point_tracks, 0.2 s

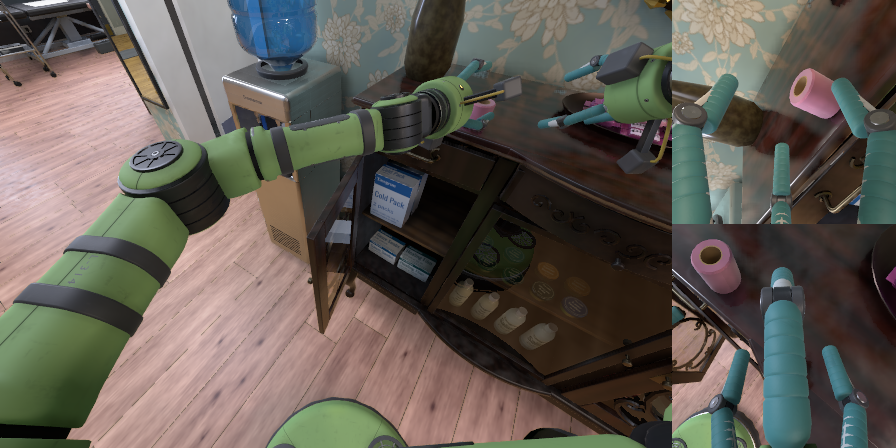R 384 -193 435, -5 -20 98, 81 -58 -8, 79. L 248 -231 474, 73 -43 53, 54 84 -7, 80. Camera 1337, 0 -66 -76
0: (659.1, 82.8, 0.318)
1: (541.8, 124.0, 0.439)
2: (594.6, 87.5, 0.431)
10: (438.0, 107.5, 0.410)
11: (489.2, 117.0, 0.470)
12: (457.0, 72.2, 0.477)

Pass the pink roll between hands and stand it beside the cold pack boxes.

0: (640.9, 103.5, 0.336)
1: (533.2, 137.6, 0.458)
2: (583.7, 102.8, 0.450)
10: (433.5, 122.7, 0.429)
11: (483.2, 129.9, 0.489)
12: (452.4, 86.7, 0.496)
